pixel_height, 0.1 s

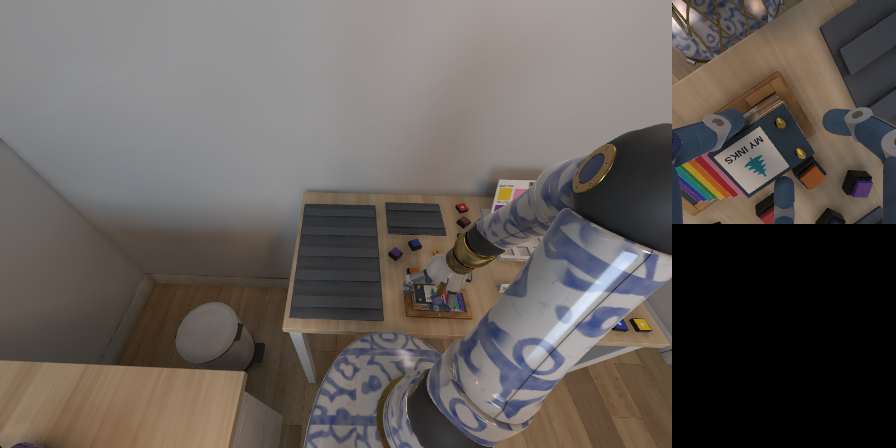R 224 674 318, -25 97 1, -43 -13 89, 69, tips 0 -43 146, 36 21 146, -37 22 146. Base. Camera 743, 0 78 62, 100 0 0

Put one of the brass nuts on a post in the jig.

R423290072500500500501t500500500i500500500m500500500 B500500500
